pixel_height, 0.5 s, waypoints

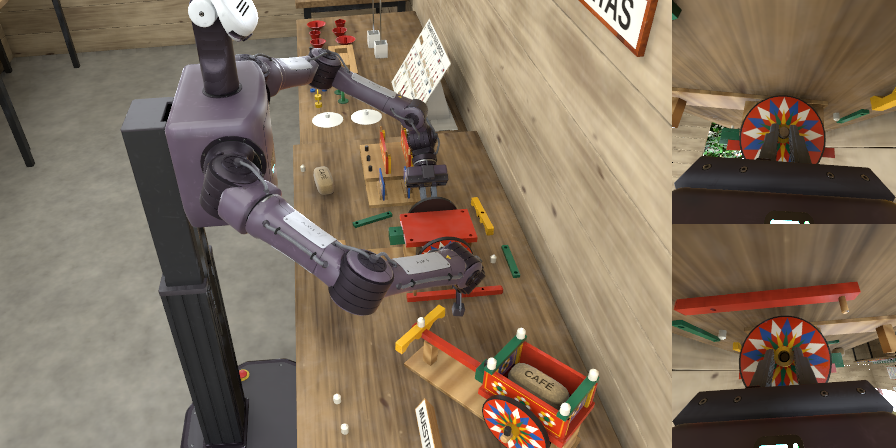R 215 1069 1174, -5 59 81, -100 0 -6, 27. L 201 1071 1402, 4 59 -81, 100 0 6, 15. Base. Camera 1153, -3 62 78, 100 5 0

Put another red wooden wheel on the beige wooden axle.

R443255085501501500473 L429209083500501500485 B500500500
